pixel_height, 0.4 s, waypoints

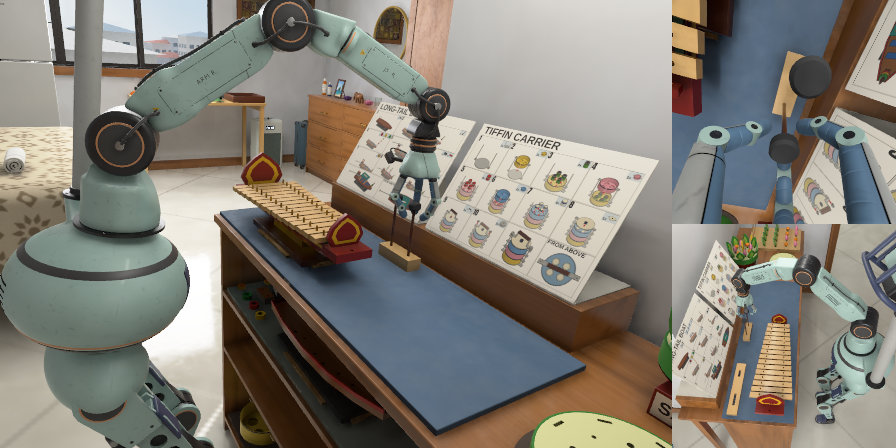R 209 346 1063, 0 100 0, 96 0 27, 34, tips 0 -25 145, 21 12 145, -22 13 145. Base. Camera 501, 2 34 94, 100 -7 0

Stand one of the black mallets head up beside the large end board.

R412214148500500500506t500499502i501501502m499500502 B500500500
